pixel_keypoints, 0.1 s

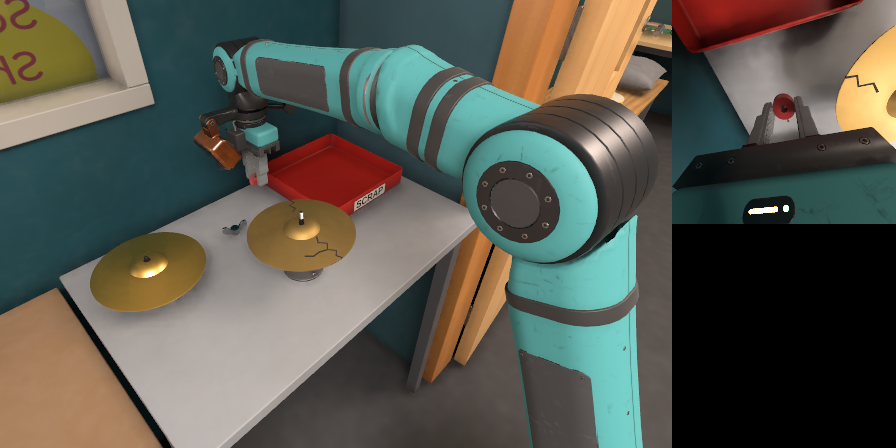R -164 -100 846, -2 77 63, 71 45 -53, 28. Camera 587, 2 -77 -64

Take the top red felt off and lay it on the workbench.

R417389556416455549428467554
